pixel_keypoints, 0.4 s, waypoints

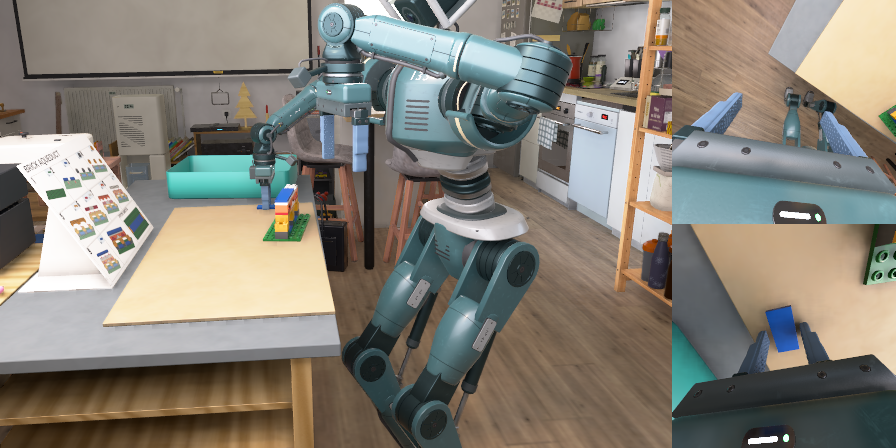R -208 -62 1834, 1 96 29, 1 29 -96, 44. L 12 -110 1009, 1 96 29, -42 -26 87, 110. Base. Camera 487, -2 -96 -29

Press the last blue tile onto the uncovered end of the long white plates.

R428409500430466489430469511 L505288500490390500524409500 B500500500
